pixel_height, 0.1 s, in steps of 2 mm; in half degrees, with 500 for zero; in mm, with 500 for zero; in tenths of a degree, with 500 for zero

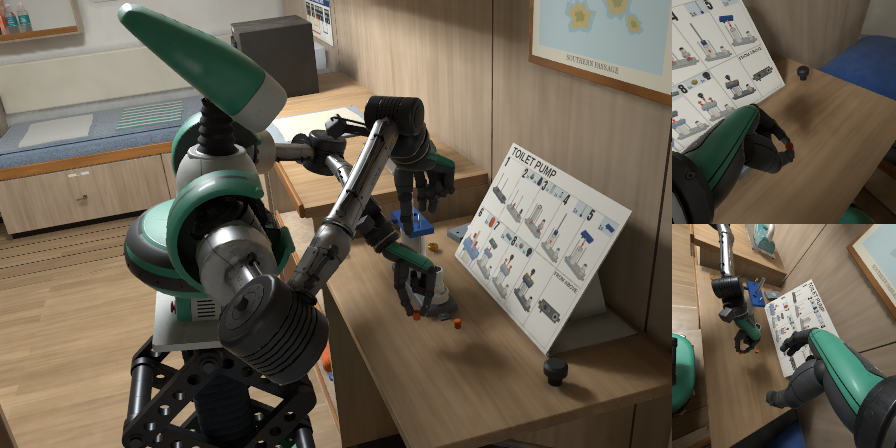R 90 427 919, 0 100 0, 46 0 89, 68, tips 15 5 124, 24 88 125, 7 88 125, -10 40 66, -21 39 59. L 91 685 1041, -5 90 -42, -99 0 14, 2, tips 15 -33 124, 16 -56 126, 6 -44 63, -10 -41 57, -21 -41 51. Base. Camera 1550, -4 42 91, 100 10 0

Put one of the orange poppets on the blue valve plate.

R417214562500500500501t500500500i500500500m500500500r500500501l500500500 L419281454500496500498t501486496i502514495m500499499r500499499l500500500
